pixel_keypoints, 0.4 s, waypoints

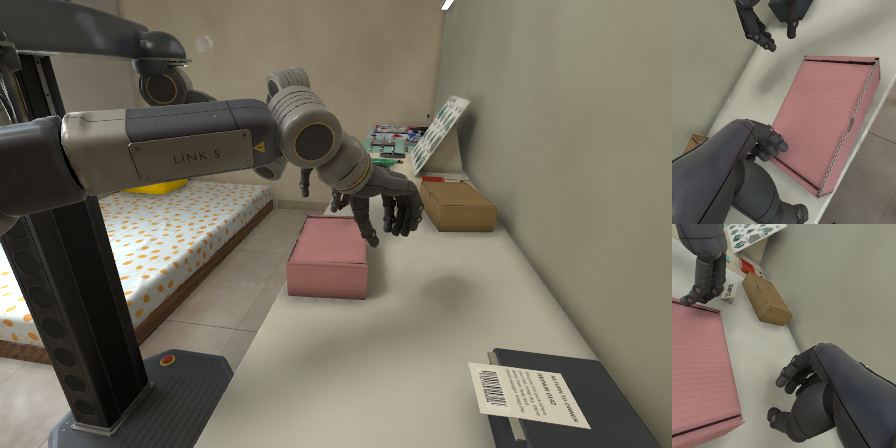R 73 13 532, 19 84 51, 69 -48 54, 25, tips 15 27 124, 21 67 126, 4 67 125, -13 68 122, -28 70 109. L -32 -55 728, -10 83 54, -81 -38 44, 69, tips 15 -4 124, 22 -86 126, 4 -89 125, -12 -89 122, -27 -92 108. Base. Camera 1149, 1 -92 -39

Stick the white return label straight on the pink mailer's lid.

R532432371545559384571529368t500500500i500500500m500500500r500501500l500500500 L495374515479442525506468495t500500500i499497500m500500500r500500500l500500500 B500500500
